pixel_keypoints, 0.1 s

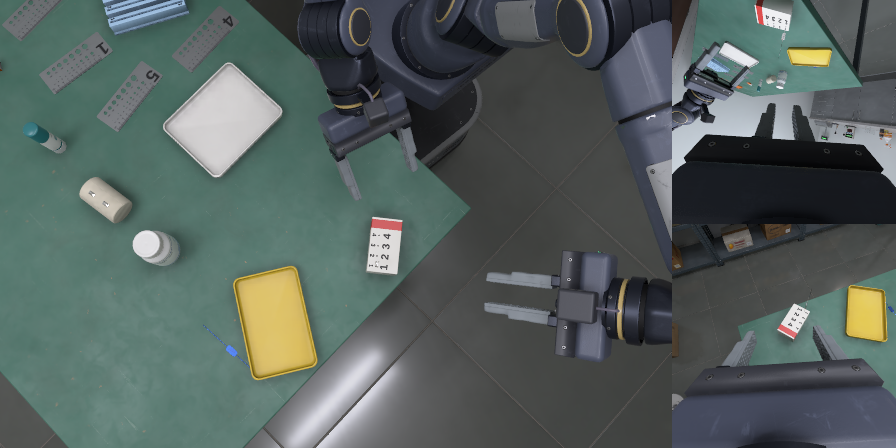R 67 -69 805, 31 74 60, -88 46 -11, 82. L 189 80 656, -81 -5 59, -8 100 -2, 24. Camera 951, -1 -16 -99

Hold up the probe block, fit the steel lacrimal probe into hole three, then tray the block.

R538326533585424518520455522 L773648514658644498664588500
